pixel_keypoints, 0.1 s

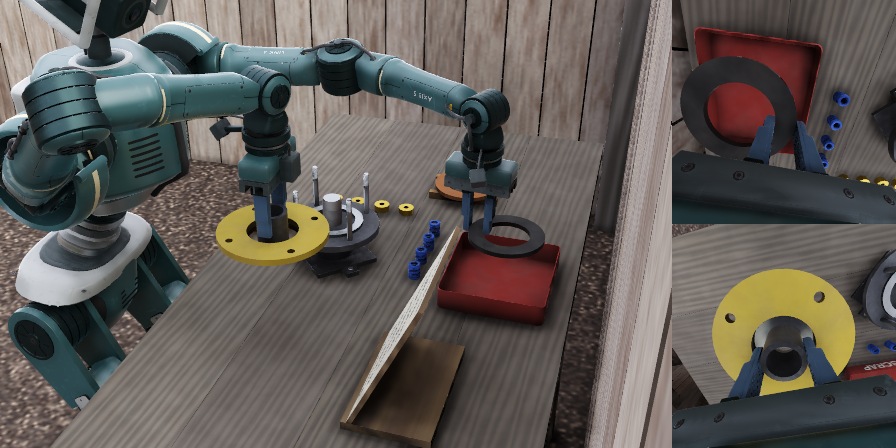R -96 -6 1337, 2 86 51, 33 -49 81, 46. L 242 1 1512, 3 86 51, -90 -20 39, 24. Base. Camera 898, -3 -86 -51

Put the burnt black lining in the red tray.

R430379498427500501442473495 L642435514628524512648530514 B500500500
